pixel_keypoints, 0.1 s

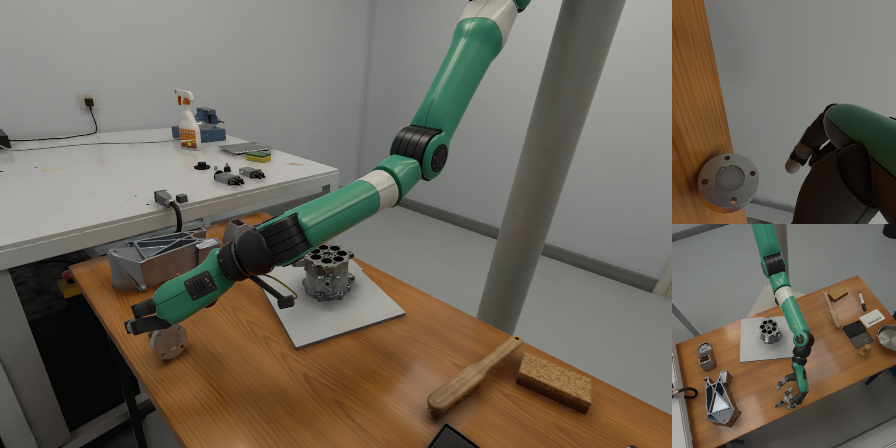R -310 152 622, -70 29 65, -58 30 -76, 50, tips 22 10 153, 21 107 155, 8 54 93. Camera 1224, 6 -91 -41

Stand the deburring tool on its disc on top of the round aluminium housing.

R355615501342616498308643504t500500500i500500500m500500500
